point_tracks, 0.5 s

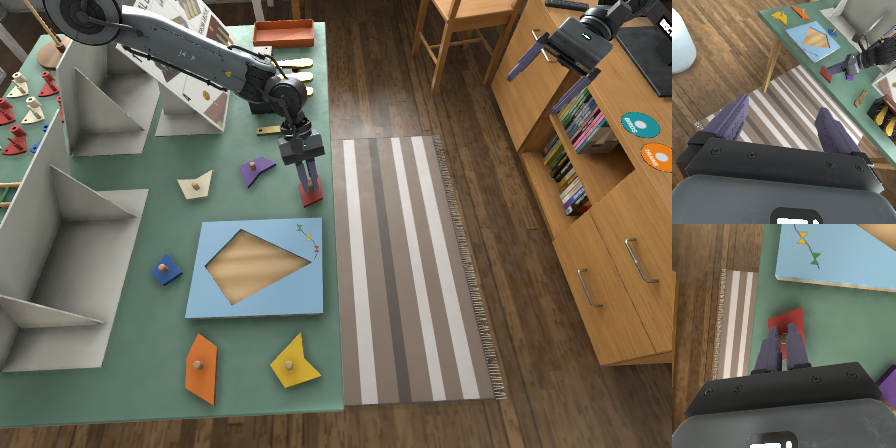R -62 -95 841, 18 82 54, -94 30 -14, 13. L 386 -259 674, -65 71 27, -68 -70 22, 94. Camera 1494, -2 -49 -87
0: (297.4, 136.3, 0.777)
1: (315.7, 181.9, 0.844)
2: (302.7, 185.8, 0.839)
10: (586.6, 36.0, 0.641)
11: (511.0, 71.6, 0.687)
12: (558.6, 107.8, 0.661)

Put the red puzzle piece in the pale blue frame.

0: (293.7, 130.1, 0.752)
1: (310.4, 178.3, 0.818)
2: (302.2, 180.8, 0.815)
10: (586.5, 36.1, 0.641)
11: (511.0, 71.7, 0.686)
12: (558.6, 107.8, 0.661)
